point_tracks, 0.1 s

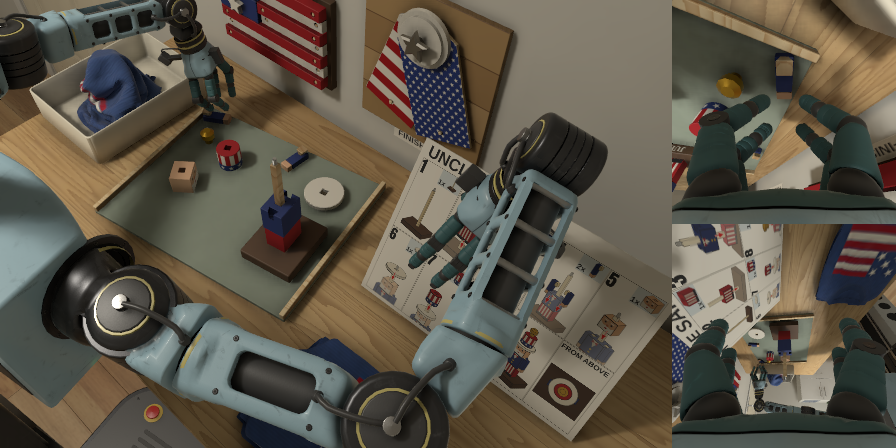R 156 17 787, -30 38 88, -60 64 -48, 112, tips 19 -66 131, 19 66 131, -19 66 131, -19 -66 131. L -249 -270 1290, 25 63 73, 22 -77 59, 29, tips 19 23 131, 19 -22 131, -19 -21 131, -19 22 131. Base. Camera 935, -1 -61 -80
0: (503.0, 197.6, 0.682)
1: (478.1, 204.6, 0.818)
2: (426.9, 269.5, 0.755)
3: (0.019, -0.066, 0.131)
4: (0.019, 0.066, 0.131)
5: (-0.019, 0.066, 0.131)
6: (-0.019, -0.066, 0.131)
10: (195.8, 50.9, 1.202)
11: (223.2, 90.6, 1.304)
12: (215.5, 105.3, 1.276)
13: (0.019, 0.023, 0.131)
14: (0.019, -0.022, 0.131)
15: (-0.019, -0.021, 0.131)
16: (-0.019, 0.022, 0.131)
base: (0.000, 0.000, 0.000)

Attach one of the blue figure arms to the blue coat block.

0: (503.1, 197.7, 0.682)
1: (478.2, 204.7, 0.818)
2: (427.0, 269.5, 0.755)
10: (197.0, 55.1, 1.209)
11: (224.3, 93.7, 1.313)
12: (216.4, 109.1, 1.283)
13: (0.019, 0.024, 0.131)
14: (0.019, -0.024, 0.132)
15: (-0.019, -0.023, 0.132)
16: (-0.019, 0.024, 0.131)
